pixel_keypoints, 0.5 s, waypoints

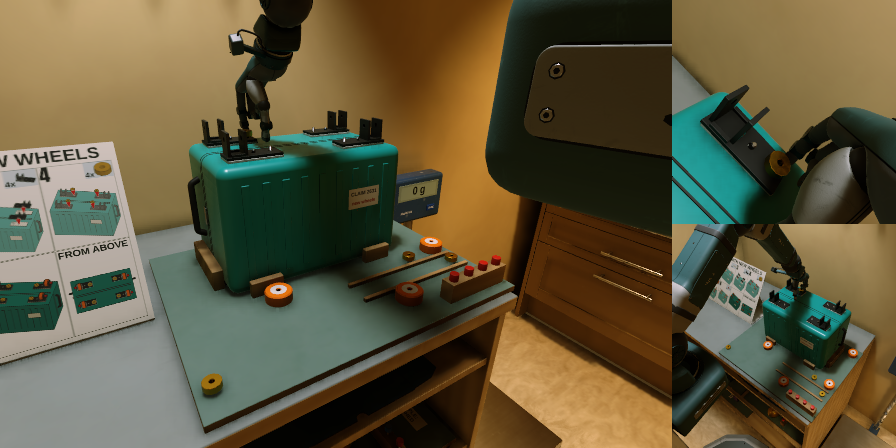R -153 -177 719, 1 92 39, -60 -30 74, 45, tips 15 7 124, 15 89 125, 6 44 74. Base. Camera 399, 1 -91 -41

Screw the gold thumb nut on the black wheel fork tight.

R410259504426363516411357505t500505500i500497500m500499500 B500500500
